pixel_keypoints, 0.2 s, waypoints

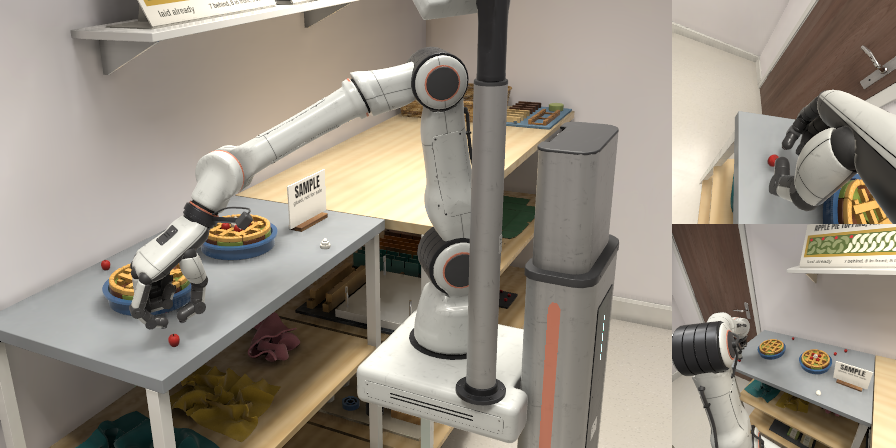R -294 182 1421, 4 93 36, -87 21 -45, 4, tips 24 48 154, 25 86 157, 8 61 105, -14 57 94, -31 55 85. Base. Camera 1564, -4 -93 -35

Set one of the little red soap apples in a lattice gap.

R330558500346645501330652499t500499500i499499500m500500500r500500500l501501500 B500500500
